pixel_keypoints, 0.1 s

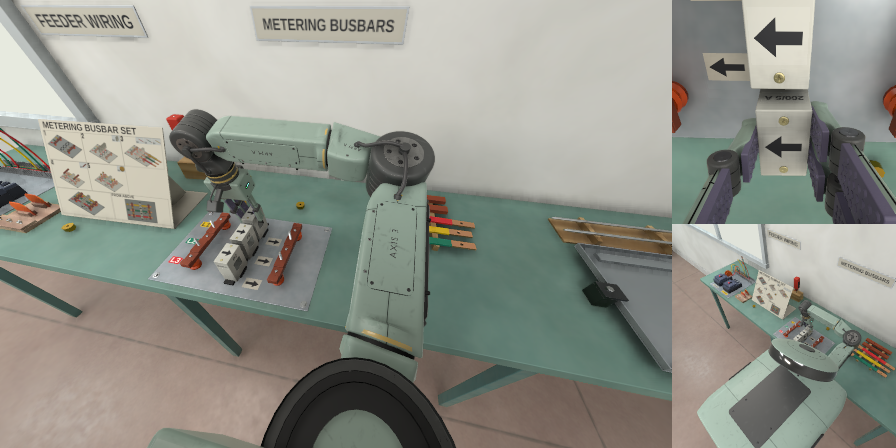R -233 -27 616, 8 54 84, -98 -12 17, 33. Base. Head 12 45. Camera 500, 0 -71 -71

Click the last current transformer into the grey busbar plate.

R398439506423486507409483502 B500500500
